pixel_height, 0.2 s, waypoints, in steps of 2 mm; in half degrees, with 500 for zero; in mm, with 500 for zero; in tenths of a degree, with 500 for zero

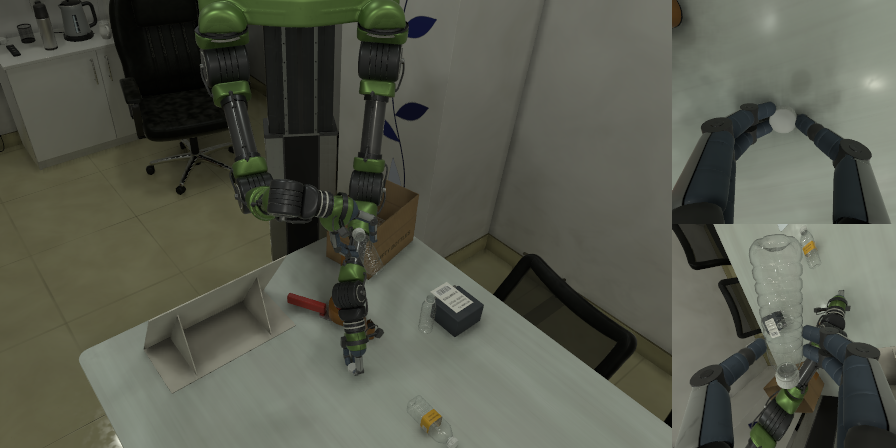R 84 883 1036, 53 84 6, -81 53 -24, 36, tips 0 -27 145, 12 27 146, -12 27 146. L 84 1363 1053, 0 100 0, 29 0 -96, 21, tips 0 20 145, 12 -17 147, -12 -19 147. Base. Camera 2131, 1 62 78, 100 -2 0

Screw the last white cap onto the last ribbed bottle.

R362243624500500500485t500510498i500492498m500493498 L353363389500500500485t500486495i500512496m500513496 B500500500
